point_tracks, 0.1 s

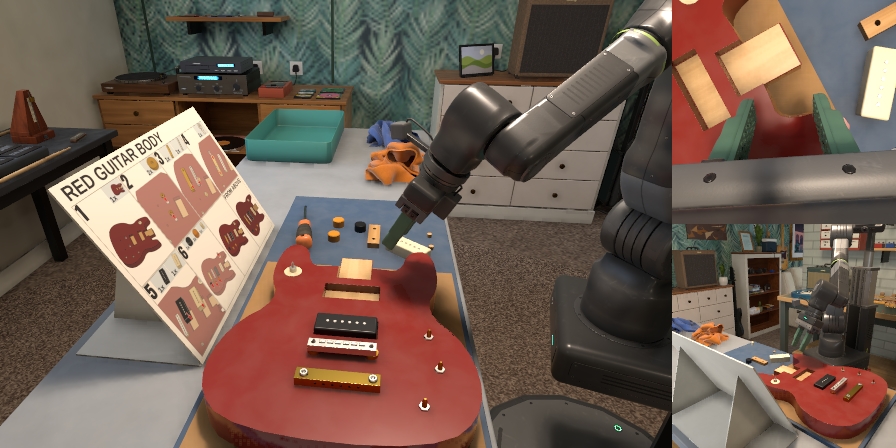R 101 15 719, -40 68 62, 51 -40 76, 47. Camera 471, 0 -88 -47
0: (436.7, 177.2, 0.645)
1: (388.4, 241.0, 0.694)
2: (405.0, 223.9, 0.745)

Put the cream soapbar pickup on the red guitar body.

0: (444.8, 169.5, 0.686)
1: (398.7, 228.3, 0.741)
2: (418.2, 214.2, 0.788)
